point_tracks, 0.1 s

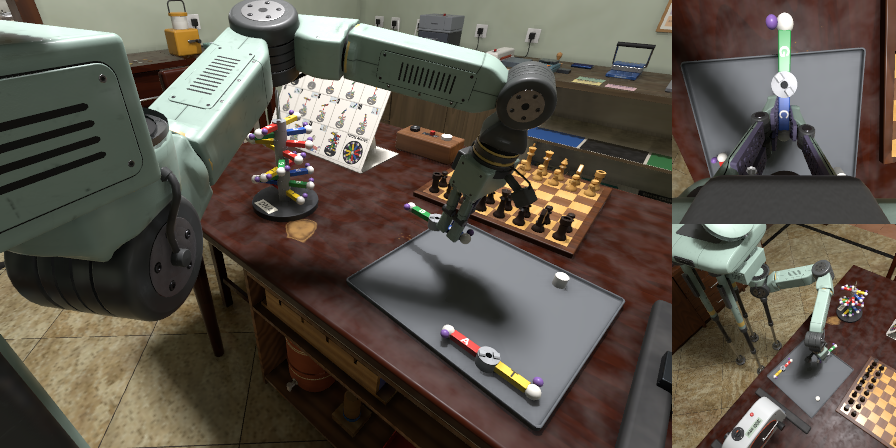R 210 2 646, -15 69 71, 80 -34 49, 13. Base. Camera 461, 1 -83 -56
0: (482.8, 170.8, 0.560)
1: (447.3, 227.2, 0.638)
2: (459.3, 220.9, 0.654)
base: (0.000, 0.000, 0.000)

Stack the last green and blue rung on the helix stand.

0: (454.0, 140.6, 0.559)
1: (424.5, 198.9, 0.641)
2: (433.0, 196.0, 0.650)
